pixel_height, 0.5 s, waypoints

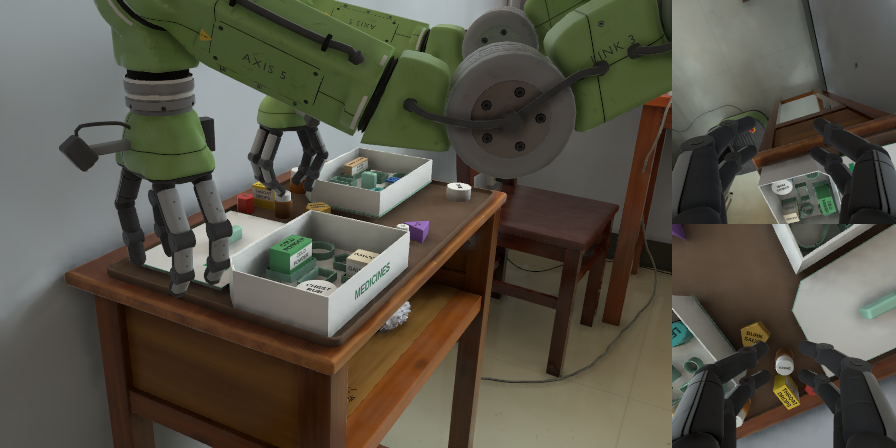R -69 336 1014, 0 100 0, -85 0 -53, 33, tips 18 -25 147, 18 24 146, -18 24 147, -18 -24 146. L -151 276 584, 0 100 0, -65 0 76, 64, tips 18 40 147, 18 -40 147, -18 -40 146, -18 40 146. Base. Camera 405, 1 37 93, 100 -2 0

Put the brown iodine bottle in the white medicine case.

R288194049500501500499t500500500i500500500m500500500r500500500 L173261129t500500500m500500500r500500500
